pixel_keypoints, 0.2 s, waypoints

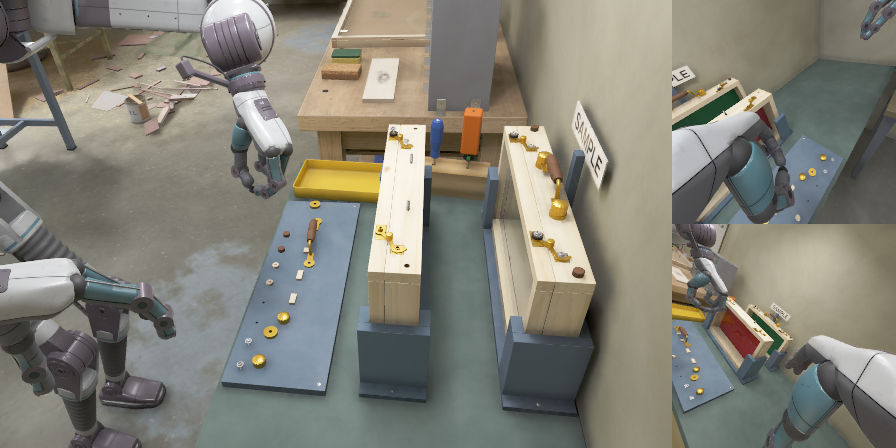R -253 133 564, 33 67 67, 88 -48 4, 119, tips 21 -14 152, 30 130 154, 6 130 155. L -143 -59 926, -22 85 49, -78 -45 43, 1, tips 24 -42 133, 27 -73 136, 9 -55 79. Base. Camera 783, -6 -78 -62

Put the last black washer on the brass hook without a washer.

R184585500t500500500 L436342447426440452435445455t501496498i501504498m500500500 B500500500
